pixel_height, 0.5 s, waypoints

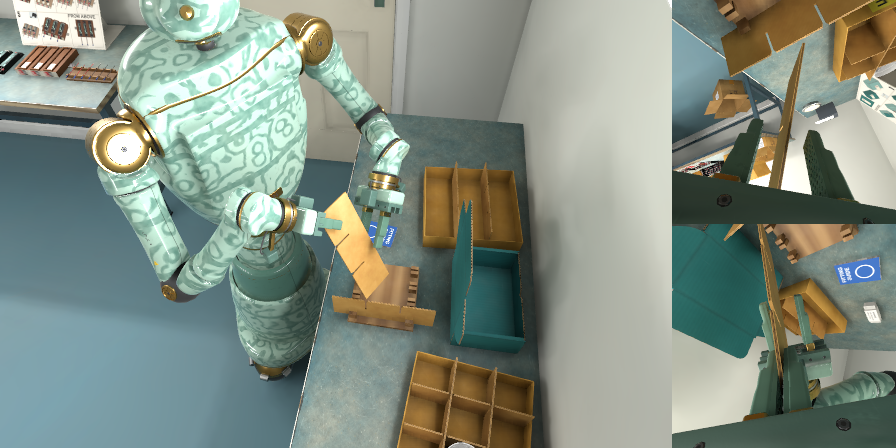R -52 788 576, 71 64 29, -66 46 59, 2. L 24 880 593, -24 62 -75, 66 -46 -59, 40. Base. Camera 1123, -5 81 59, 100 6 0

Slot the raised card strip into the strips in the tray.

R334223335499499500498 L365244243500500500500 B500500500
